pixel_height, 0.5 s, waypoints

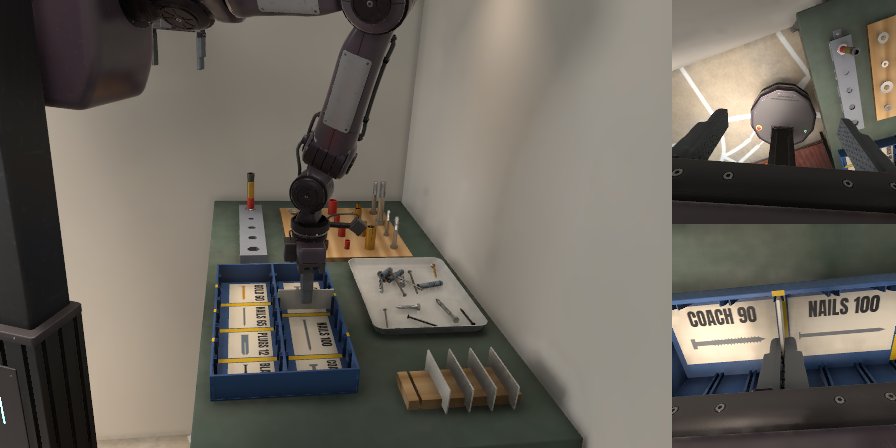R -24 525 936, -1 100 0, 16 0 -99, 2. L -370 175 1407, 0 100 0, 97 0 -24, 110. Base. Camera 571, 2 37 93, 100 -6 0

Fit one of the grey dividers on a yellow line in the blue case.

R305300034500500500498 L176061396500500500500 B500500500
